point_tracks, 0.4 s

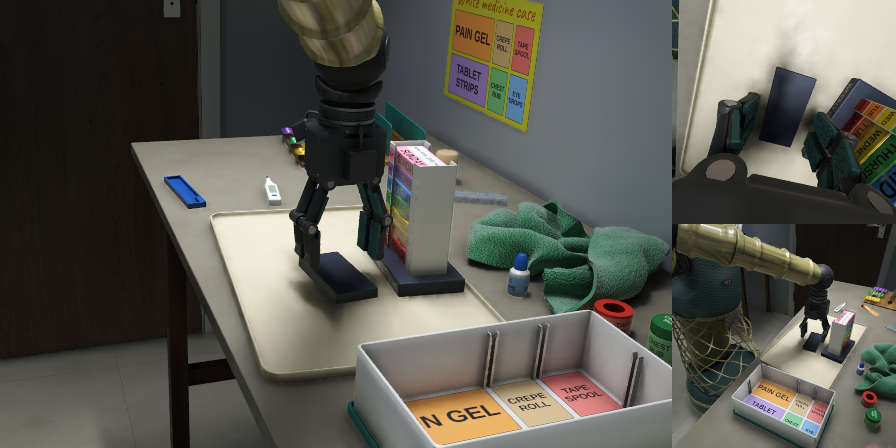R 4 26 948, -5 93 36, 91 -10 40, 70. Camera 419, 5 -93 -36
0: (344.2, 147.0, 0.906)
1: (303.7, 249.1, 0.930)
2: (372.3, 240.3, 0.966)

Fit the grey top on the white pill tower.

0: (343.9, 151.5, 0.907)
1: (303.7, 253.4, 0.932)
2: (372.2, 244.3, 0.968)
